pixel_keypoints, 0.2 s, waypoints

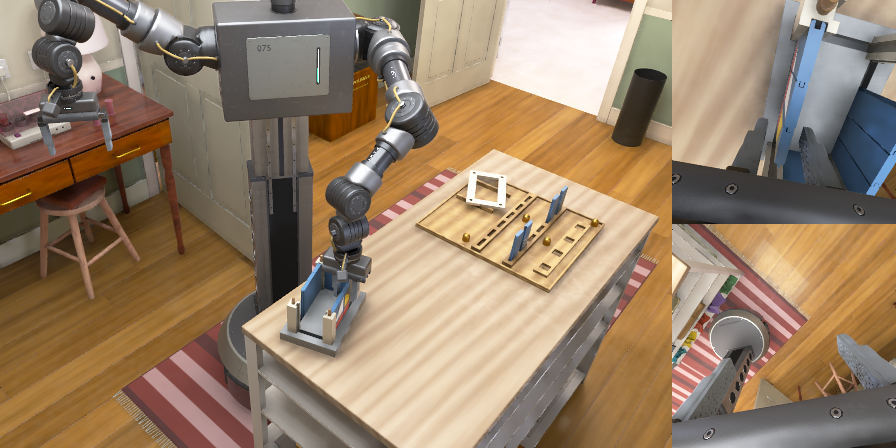R -572 -173 1343, -3 79 61, -98 11 -19, 110. L 23 174 1500, -3 79 61, -92 -25 29, 35. Base. Camera 1141, 3 -79 -61

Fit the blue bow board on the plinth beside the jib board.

R233310500 L511536492 B500500500
